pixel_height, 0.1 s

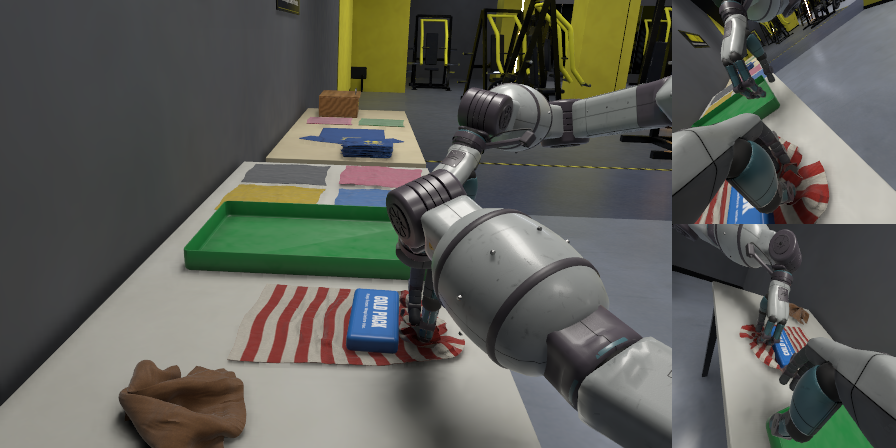R 219 361 1029, -1 100 0, -74 0 -67, 49, tips 21 23 153, 30 93 155, 6 93 154. L 153 432 816, 0 100 0, -9 0 -100, 31, tips 21 -32 153, 30 -84 155, 6 -84 154. Base. Camera 465, 1 32 95, 100 -2 0

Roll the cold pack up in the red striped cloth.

R446234104500500500501t500500500i500500500 L425319036500500500501t500501500i500499499m500500500 B500500500
